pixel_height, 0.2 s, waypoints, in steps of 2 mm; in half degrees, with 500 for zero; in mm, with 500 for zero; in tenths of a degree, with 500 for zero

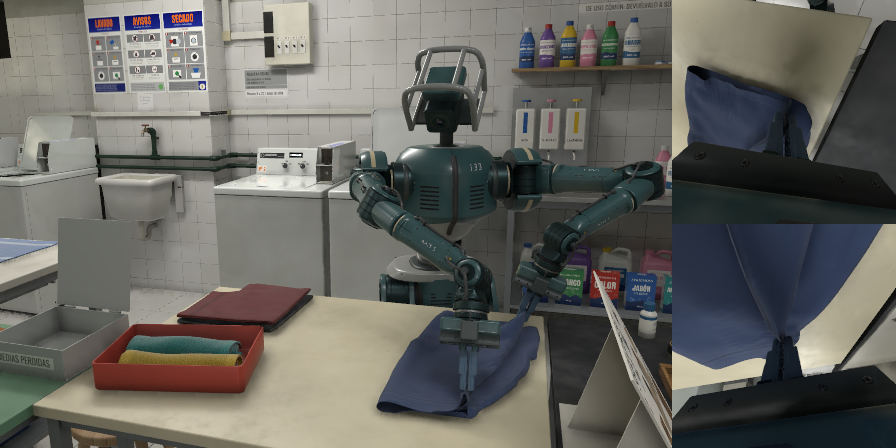R 236 536 1010, -13 87 -48, 97 0 -26, 3. L 442 529 1339, -33 94 11, 89 35 -28, 5. Base. Camera 1397, 0 22 98, 100 2 0

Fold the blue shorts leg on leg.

R467385429500501500498 L524317430500500502501
